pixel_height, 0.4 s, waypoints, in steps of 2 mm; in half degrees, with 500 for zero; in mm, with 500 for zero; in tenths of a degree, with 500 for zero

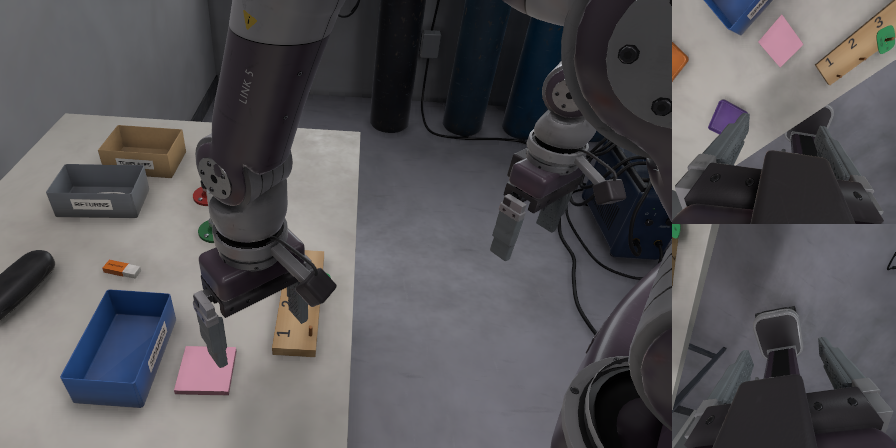R 285 469 556, 0 100 0, 80 0 60, 94. L -68 469 377, 0 100 0, 80 0 60, 94. Base. Camera 1465, 2 64 77, 100 -4 0

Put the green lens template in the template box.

R524233498500500500500 L258328498500500500500 B530446587
